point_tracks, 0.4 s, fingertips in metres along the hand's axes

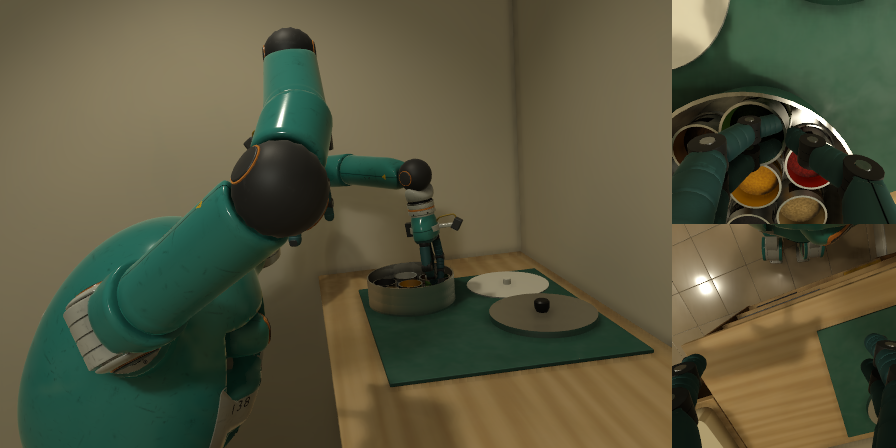R -38 -2 815, 11 97 21, 22 -23 95, 126, tips 0 -75 146, 12 74 147, -12 74 147. L 219 121 1255, 21 96 16, -37 23 -90, 0, tips 0 8 144, 12 -8 146, -12 -8 145. Base. Camera 476, -10 -97 -21
0: (298.6, 138.4, 0.790)
1: (293.8, 233.9, 0.746)
2: (320.8, 211.0, 0.884)
3 thumb: (0.000, -0.075, 0.146)
4 index: (0.012, 0.074, 0.147)
5 middle: (-0.012, 0.074, 0.147)
10: (423.6, 225.2, 1.235)
11: (432.4, 278.5, 1.246)
12: (434.3, 275.7, 1.264)
13 thumb: (0.000, 0.008, 0.144)
14 index: (0.012, -0.008, 0.146)
15 middle: (-0.012, -0.008, 0.145)
base: (0.000, 0.000, 0.000)

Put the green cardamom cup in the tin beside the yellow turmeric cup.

0: (298.5, 138.4, 0.790)
1: (293.7, 233.9, 0.746)
2: (320.8, 211.0, 0.884)
10: (423.7, 235.4, 1.236)
11: (432.7, 288.6, 1.246)
12: (434.5, 285.6, 1.265)
13 thumb: (0.000, -0.015, 0.131)
14 index: (0.012, 0.011, 0.136)
15 middle: (-0.012, 0.011, 0.136)
